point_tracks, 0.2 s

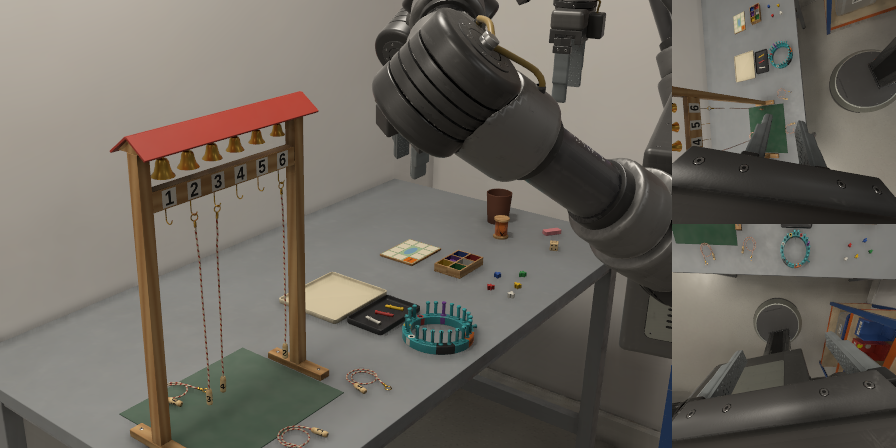R 357 -213 1360, 0 93 36, 42 -33 85, 110. L 100 -88 1198, 4 62 78, 47 68 -56, 33. Base. Camera 835, 0 -93 -36
0: (573.8, 5.9, 1.317)
1: (557.4, 93.9, 1.305)
2: (573.7, 77.3, 1.416)
10: (411.4, 93.2, 1.104)
11: (419.0, 170.6, 1.183)
12: (398.8, 145.8, 1.213)
base: (0.000, 0.000, 0.000)

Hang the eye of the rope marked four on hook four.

0: (573.8, 5.9, 1.317)
1: (557.5, 93.9, 1.306)
2: (573.8, 77.3, 1.416)
10: (396.6, 109.2, 1.113)
11: (401.5, 176.2, 1.204)
12: (381.4, 155.7, 1.223)
